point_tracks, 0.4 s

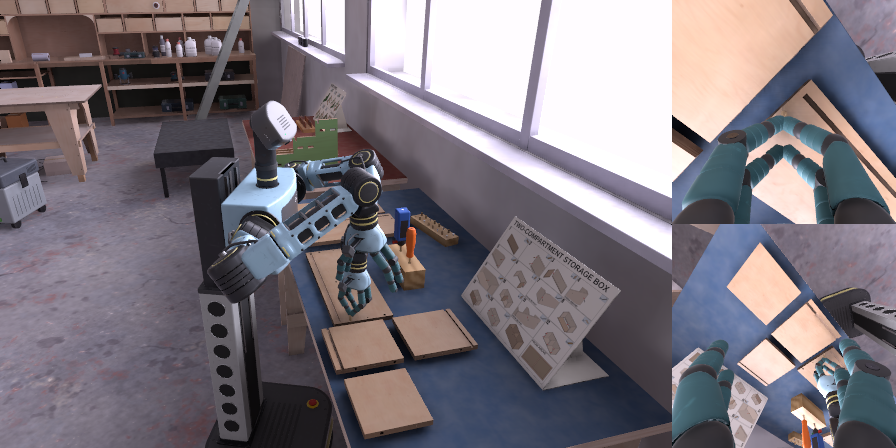R 74 118 1102, 11 88 47, -88 -14 46, 112, tips 19 -66 131, 19 66 131, -19 66 131, -19 -66 131. L 53 247 1436, -3 91 40, -86 -23 45, 0, tips 18 4 130, 19 -5 130, -19 -6 131, -19 5 131. Base. Camera 1735, -1 -90 -43
0: (363.7, 228.8, 1.046)
1: (395.2, 281.1, 1.072)
2: (342.0, 270.0, 1.132)
3: (0.019, -0.066, 0.131)
4: (0.019, 0.066, 0.131)
5: (-0.019, 0.066, 0.131)
6: (-0.019, -0.066, 0.131)
10: (354.9, 271.6, 1.387)
11: (350.1, 306.4, 1.440)
12: (356.1, 308.4, 1.431)
13: (0.018, 0.004, 0.130)
14: (0.019, -0.005, 0.130)
15: (-0.019, -0.006, 0.131)
16: (-0.019, 0.005, 0.131)
base: (0.000, 0.000, 0.000)

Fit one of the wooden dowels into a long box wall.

0: (364.4, 229.5, 1.045)
1: (395.9, 281.8, 1.071)
2: (342.6, 270.6, 1.131)
10: (359.5, 251.9, 1.372)
11: (352.2, 286.2, 1.432)
12: (362.5, 289.4, 1.419)
13: (0.019, 0.016, 0.131)
14: (0.019, -0.016, 0.131)
15: (-0.019, -0.016, 0.131)
16: (-0.019, 0.016, 0.131)
